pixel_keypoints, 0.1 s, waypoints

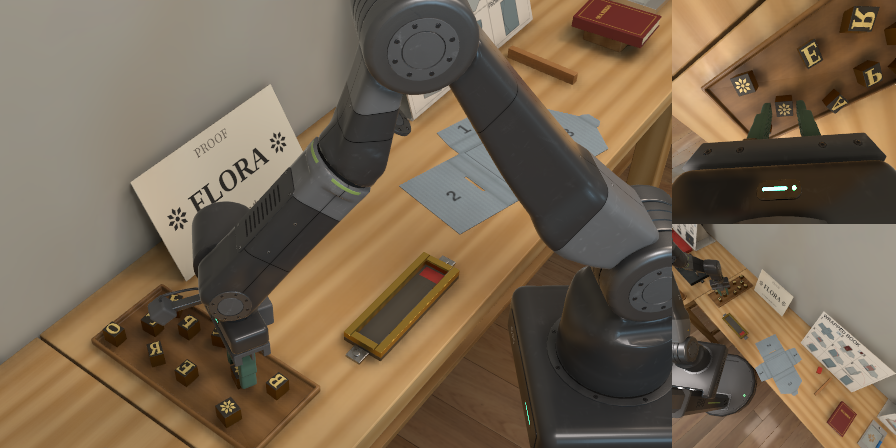R -123 185 1234, 1 73 68, -43 -61 66, 34. Camera 1830, -1 -73 -68

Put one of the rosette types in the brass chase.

R398621502413735502399691502
